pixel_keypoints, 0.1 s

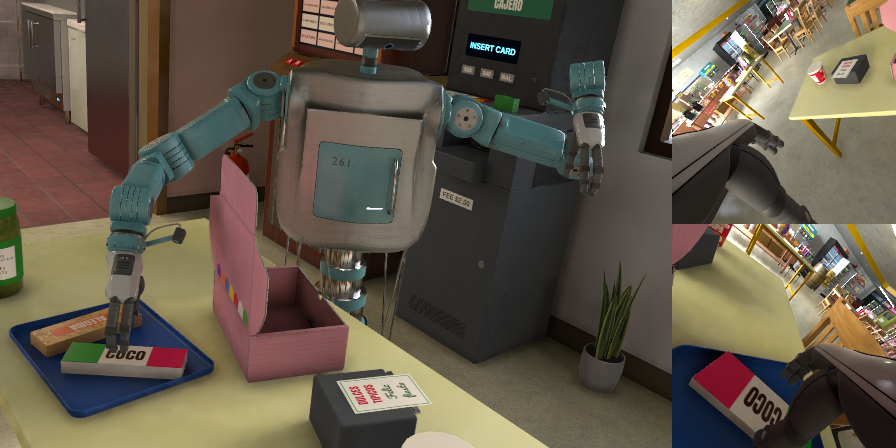R -360 187 1139, -10 94 34, 5 34 -94, 73, tips 15 3 125, 21 91 125, 4 91 125. L 495 -91 1357, -10 93 34, -1 -34 94, 96, tips 15 12 123, 21 -106 124, 4 -106 125. Base. Camera 667, 10 -94 -34

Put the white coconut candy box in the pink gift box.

R291569501297645499285683503t500500499i500500500m500501500 L751347500 B500500500
